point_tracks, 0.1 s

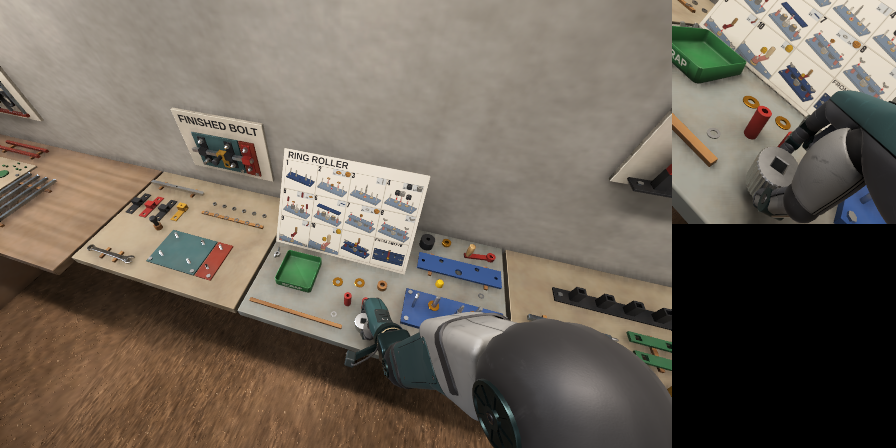R 70 247 745, -20 50 85, 5 -86 51, 24, tips 15 20 124, 14 73 125, 6 45 64. Base. Head 66 49. Camera 773, 0 -66 -76
0: (378.4, 309.0, 0.644)
1: (362.9, 330.0, 0.734)
2: (363.0, 312.0, 0.757)
3: (0.015, 0.020, 0.124)
4: (0.014, 0.073, 0.125)
5: (0.006, 0.045, 0.064)
base: (0.000, 0.000, 0.000)
head: (1.150, 0.856)

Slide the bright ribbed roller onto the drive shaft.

0: (397.8, 303.6, 0.625)
1: (379.6, 321.9, 0.721)
2: (380.2, 309.9, 0.735)
3: (0.016, 0.038, 0.120)
4: (0.016, 0.056, 0.121)
head: (1.148, 0.856)
